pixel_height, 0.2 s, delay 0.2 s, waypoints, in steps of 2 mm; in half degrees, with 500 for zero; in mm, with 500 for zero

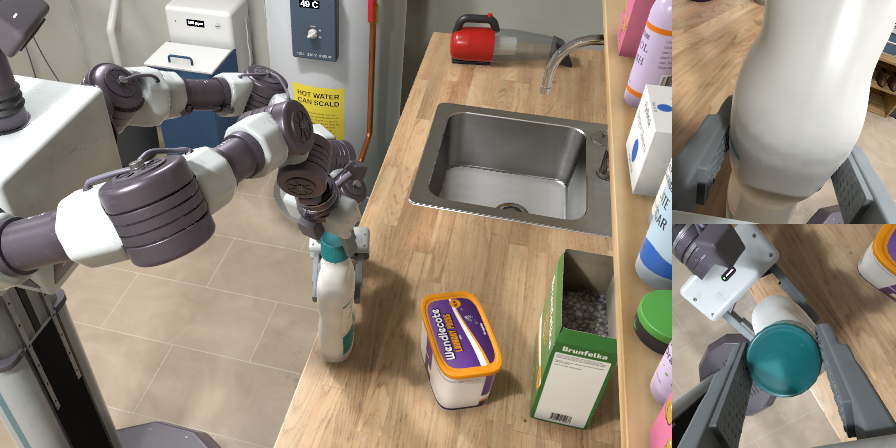R -4 767 823, 19 94 29, 84 -1 -55, 48. L -6 893 816, -6 30 -95, -100 2 7, 64. Camera 1925, 0 66 75, 100 1 0

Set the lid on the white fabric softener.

R335243579500529501489 L335297516500499501490
